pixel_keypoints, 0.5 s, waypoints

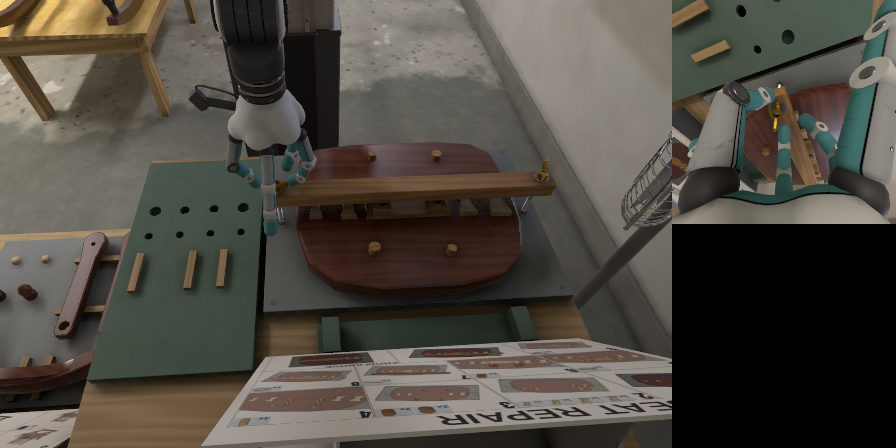R -95 -77 653, -1 62 79, 93 -28 23, 42, tips 0 -31 148, 112 -36 130, 16 23 146, -16 23 146, -113 -37 129. Base. Camera 1435, 1 -61 -79

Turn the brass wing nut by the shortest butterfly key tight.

R427331498419434498454418499t500502499i502499498m500501500r500500500l500499500 B500500500
